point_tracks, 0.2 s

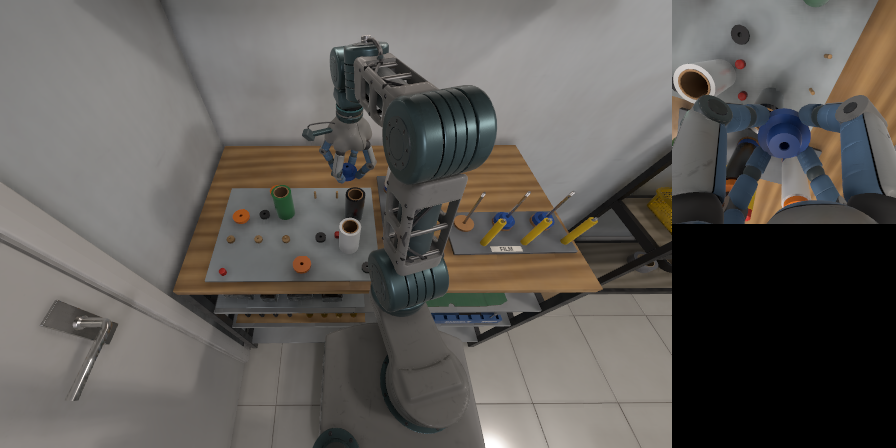R 29 -147 713, 0 57 82, 41 -75 52, 49, tips 0 -34 157, 34 0 157, 0 35 157, -34 0 157. Base. Head 2 55. Camera 686, 0 -57 -82
0: (347.6, 130.1, 0.615)
1: (340.5, 176.8, 0.695)
2: (350.7, 160.3, 0.731)
3: (0.000, -0.034, 0.157)
4: (0.034, 0.000, 0.157)
5: (0.000, 0.035, 0.157)
6: (-0.034, 0.000, 0.157)
base: (0.000, 0.000, 0.000)
head: (0.033, 0.960)

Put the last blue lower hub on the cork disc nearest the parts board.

0: (371.7, 129.5, 0.603)
1: (363.2, 175.4, 0.687)
2: (369.5, 161.8, 0.716)
3: (0.000, -0.023, 0.153)
4: (0.017, 0.000, 0.150)
5: (0.000, 0.016, 0.150)
6: (-0.017, 0.000, 0.150)
